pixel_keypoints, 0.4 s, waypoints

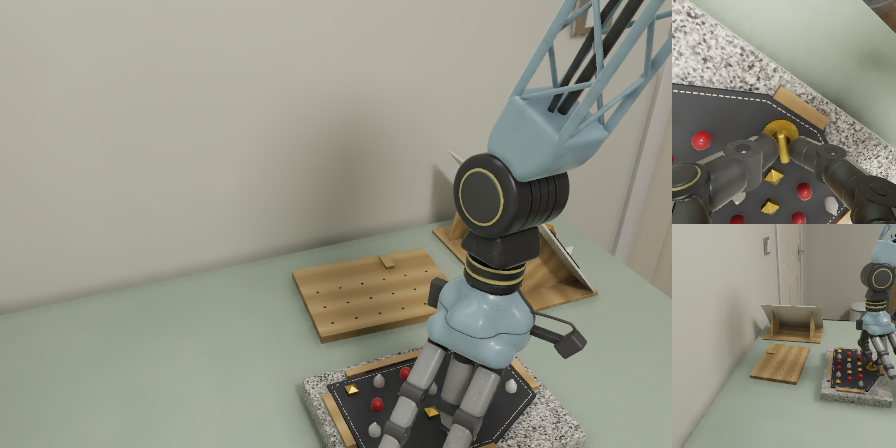R 149 216 739, -7 90 43, -59 31 -75, 7, tips 0 -17 176, 30 125 157, 0 14 178, -30 125 157. Camera 640, 0 -86 -52

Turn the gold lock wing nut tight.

R653658487636778488619778511t500510495i500495504m500484493r500494505
